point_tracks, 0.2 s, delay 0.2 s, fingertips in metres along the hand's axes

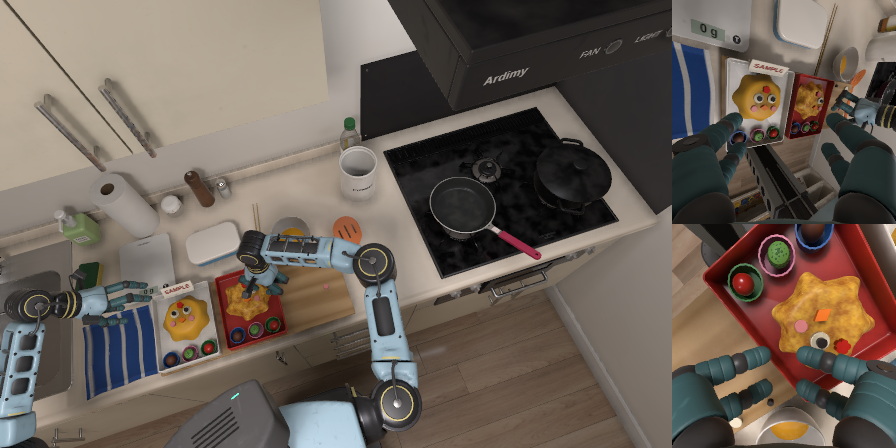R -203 182 1153, 0 56 83, -95 -27 18, 21, tips 18 -19 109, 19 19 109, -19 19 109, -19 -19 109. L -510 199 995, 52 15 84, 72 -61 -33, 86, tips 19 51 131, 19 -51 131, -19 -51 131, -19 51 131. Base. Camera 2061, -5 -45 -89
0: (258.5, 266.4, 1.054)
1: (271.6, 287.9, 1.149)
2: (258.6, 283.7, 1.157)
3 thumb: (0.018, -0.019, 0.109)
4 index: (0.019, 0.019, 0.109)
5 middle: (-0.019, 0.019, 0.109)
6 ring: (-0.019, -0.019, 0.109)
10: (80.7, 303.4, 0.894)
11: (143.2, 291.0, 0.978)
12: (119.8, 313.9, 1.013)
13 thumb: (0.019, 0.051, 0.131)
14 index: (0.019, -0.051, 0.131)
15 middle: (-0.019, -0.051, 0.131)
16 ring: (-0.019, 0.051, 0.131)
base: (0.000, 0.000, 0.000)

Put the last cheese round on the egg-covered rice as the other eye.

0: (293.0, 243.7, 1.079)
1: (306.1, 264.1, 1.177)
2: (292.2, 265.6, 1.178)
3 thumb: (0.019, -0.018, 0.109)
10: (80.6, 303.5, 0.894)
11: (143.1, 291.1, 0.978)
12: (119.6, 314.0, 1.013)
13 thumb: (0.019, 0.052, 0.131)
14 index: (0.019, -0.052, 0.131)
